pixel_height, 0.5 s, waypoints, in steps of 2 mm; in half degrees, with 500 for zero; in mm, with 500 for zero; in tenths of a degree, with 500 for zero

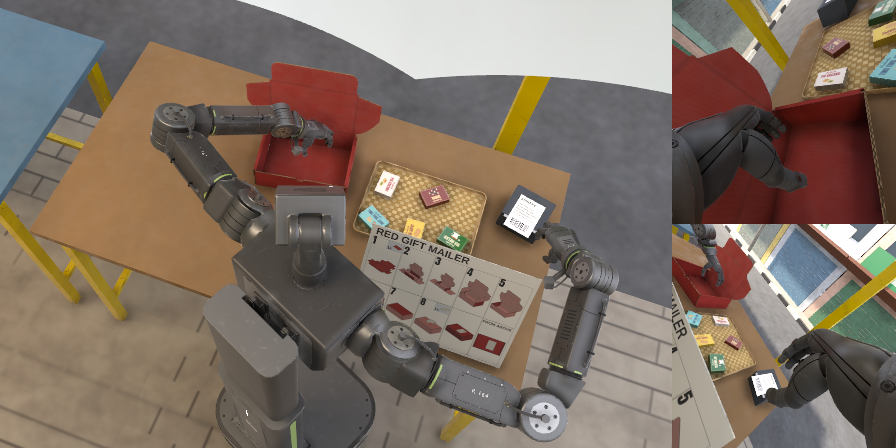R 529 1381 654, -5 97 25, -18 -25 95, 37, tips 12 14 104, 18 64 106, 3 64 105, -11 63 102, -23 66 92. L 13 1622 1064, 3 100 -3, -88 1 -48, 62, tips 12 -3 104, 18 -78 105, 3 -77 105, -10 -78 102, -23 -78 91. Base. Camera 2533, 4 89 45, 100 -4 0

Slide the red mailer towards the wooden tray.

R543246576500500500501t500501500m500501500r500500500l500500500 L286140456502548502482t500491500i500510500m500510500r500508500l500509501 B500500500
